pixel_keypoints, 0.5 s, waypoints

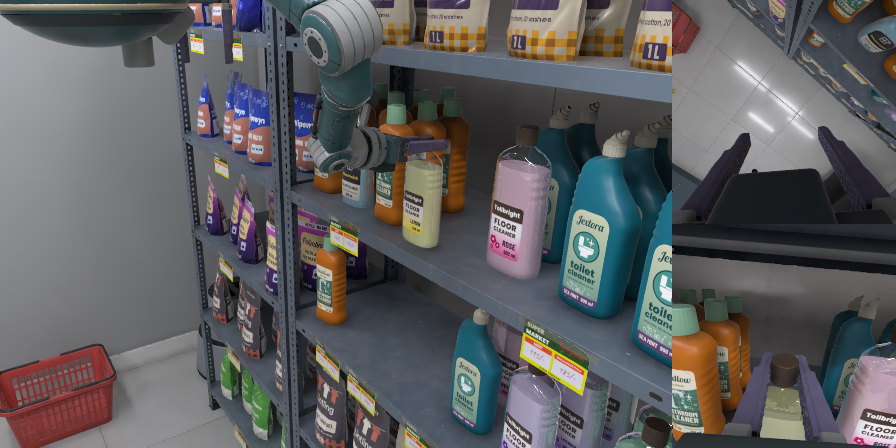R 170 -144 1011, 78 -13 61, 62 28 -73, 26. L -253 -328 1116, 0 93 36, 98 7 -19, 80. Camera 1647, 0 -93 -36

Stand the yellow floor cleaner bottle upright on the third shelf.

R502401445552393441561397458 L366158502
